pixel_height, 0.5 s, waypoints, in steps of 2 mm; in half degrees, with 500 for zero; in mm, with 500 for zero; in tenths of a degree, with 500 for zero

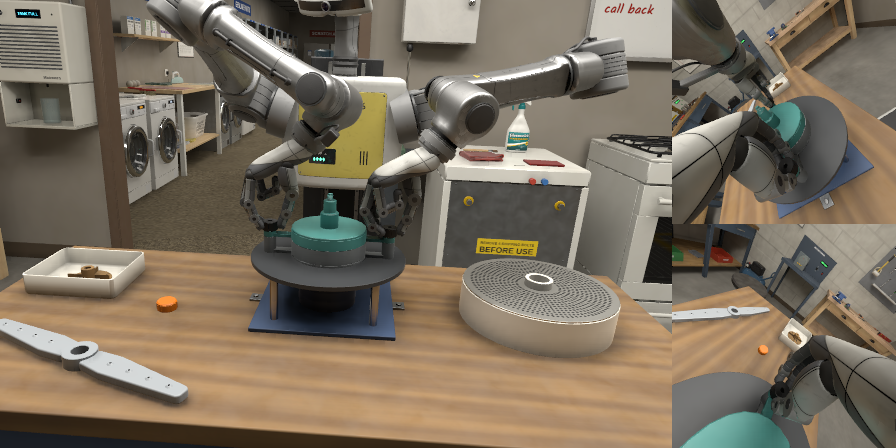R -106 271 839, 0 100 1, -100 0 3, 18, tips 16 33 134, 26 67 135, 6 67 136, -11 45 61. L 104 272 826, 0 100 -1, 100 0 -1, 18, tips 16 -33 134, 26 -67 136, 7 -67 135, -11 -46 61. Base. Camera 1245, 1 31 95, 100 -4 0

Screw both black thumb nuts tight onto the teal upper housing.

R269220487501623500485t501521493i498491497m500488495r500501500 L389226487501625500485t501482494i497515495m499509496r500500500 B500500500
